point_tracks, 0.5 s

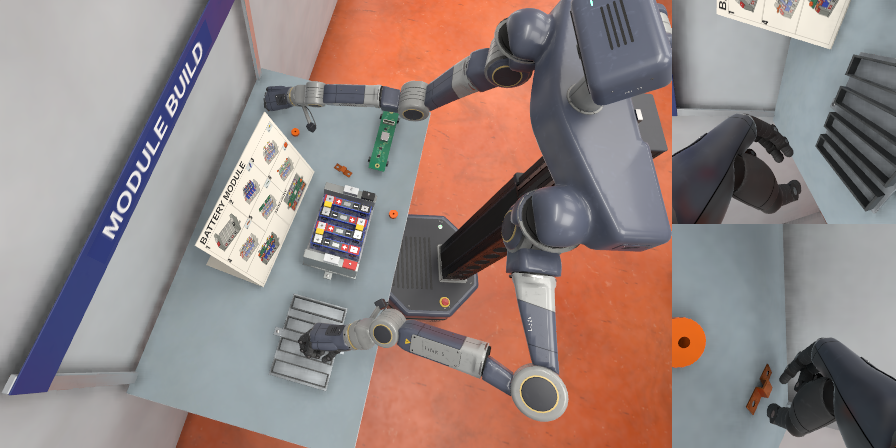R -212 -429 1427, -21 -35 91, -96 24 -13, 16, tips 15 25 125, 15 68 125, 6 44 75, -10 40 66, -21 39 59. L -47 326 1021, -31 77 56, 89 44 -11, 29, tips 15 -25 124, 23 -68 125, 6 -69 125, -10 -40 66, -22 -39 60. Base. Camera 1244, 5 -33 -94
0: (277.3, 103.5, 1.317)
1: (279.6, 99.6, 1.429)
2: (269.5, 101.6, 1.424)
3: (0.015, 0.025, 0.125)
4: (0.015, 0.068, 0.125)
5: (0.006, 0.044, 0.075)
6: (-0.010, 0.040, 0.066)
7: (-0.021, 0.039, 0.059)
10: (330.7, 322.9, 0.953)
11: (324.9, 357.6, 1.018)
12: (307.5, 348.3, 1.023)
13: (0.015, -0.025, 0.124)
14: (0.023, -0.068, 0.125)
15: (0.006, -0.069, 0.125)
16: (-0.010, -0.040, 0.066)
17: (-0.022, -0.039, 0.060)
base: (0.000, 0.000, 0.000)

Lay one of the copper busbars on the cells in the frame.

0: (277.6, 107.0, 1.335)
1: (279.7, 102.9, 1.447)
2: (269.9, 104.9, 1.442)
3: (0.014, 0.025, 0.124)
4: (0.015, 0.069, 0.125)
6: (-0.010, 0.041, 0.065)
10: (330.7, 322.9, 0.953)
11: (324.9, 357.6, 1.018)
12: (307.4, 348.3, 1.023)
